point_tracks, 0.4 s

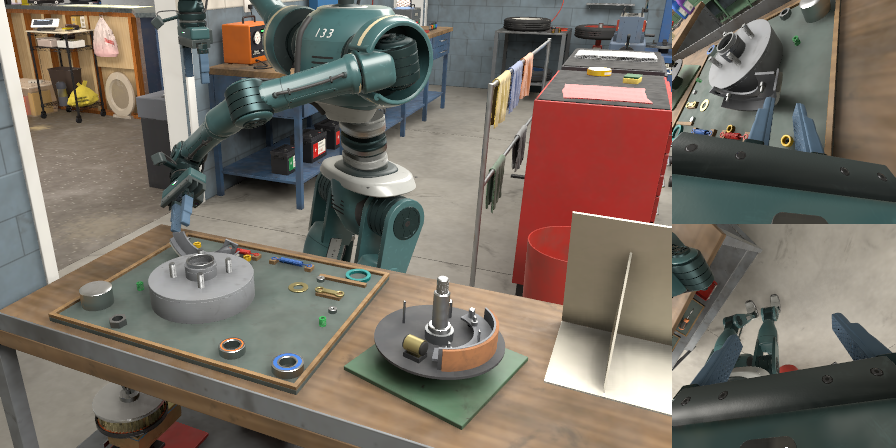R -357 -382 1572, 0 92 39, -51 -33 79, 110. L -339 0 1331, 8 78 -62, -71 49 51, 24. Base. Camera 1444, 0 -92 -39
0: (191.7, 25.5, 1.526)
1: (204.6, 78.1, 1.521)
2: (187.9, 71.0, 1.624)
10: (183.4, 182.4, 1.406)
11: (173.6, 227.8, 1.342)
12: (185.3, 217.9, 1.320)
base: (0.000, 0.000, 0.000)

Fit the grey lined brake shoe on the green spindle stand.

0: (191.6, 25.6, 1.526)
1: (204.6, 78.1, 1.521)
2: (187.9, 71.1, 1.624)
10: (185.6, 182.9, 1.398)
11: (174.8, 228.3, 1.334)
12: (185.6, 220.7, 1.315)
